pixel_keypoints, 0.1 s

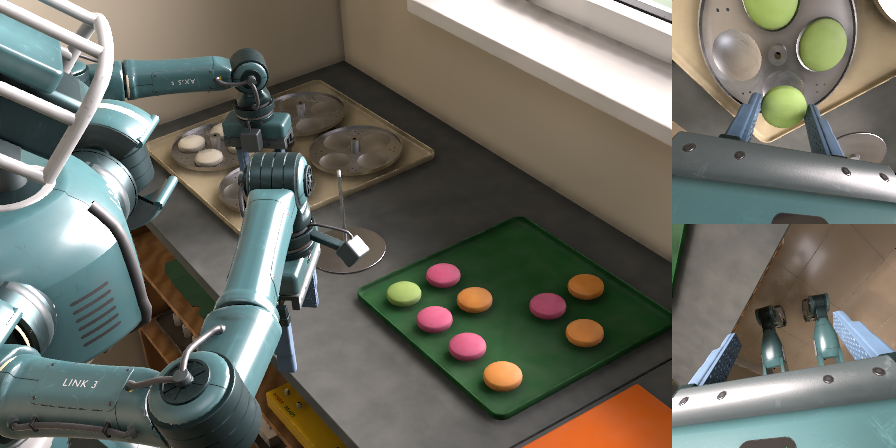R -45 125 1318, 9 83 56, -19 56 -80, 110. L -126 -82 1947, 10 83 55, 96 6 -26, 52. Base. Camera 1824, -9 -83 -55

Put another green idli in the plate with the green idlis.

R451532500 L420344502447435502411432501 B500500500
